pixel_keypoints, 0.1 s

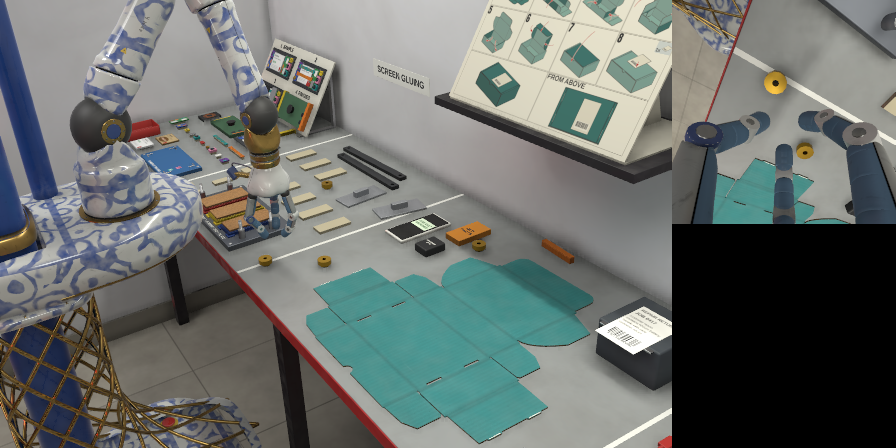R -129 9 1541, 8 88 47, 86 -30 41, 32, tips 0 -24 147, 21 12 147, -20 12 147. Base. Camera 808, -7 -88 -47

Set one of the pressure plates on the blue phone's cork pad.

R431428500428510501448501499t500500500i500501499m500500500 B507446500
